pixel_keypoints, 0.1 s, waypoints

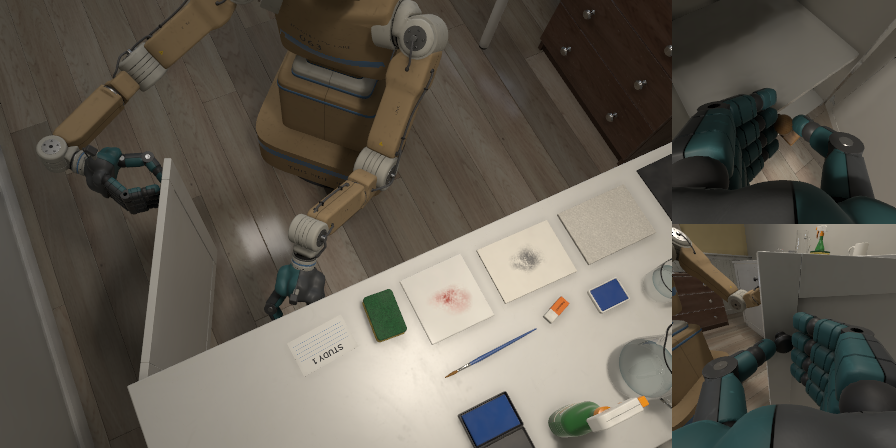R -447 -93 1510, 95 30 2, -28 90 -34, 22, tips 0 -26 178, 43 22 182, 14 22 182, -14 22 182, -43 22 182. L -106 256 1511, -16 89 43, -98 -19 3, 20, tips 0 25 179, 43 -20 183, 14 -20 183, -14 -20 183, -43 -20 183. Camera 2057, 3 -34 -94

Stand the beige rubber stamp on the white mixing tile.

R276421501324436500319451503t500521493i500493498m500493498r500493498l500494498 L472560494458620495468623495t500478490i500511496m500511496r500511496l500511496
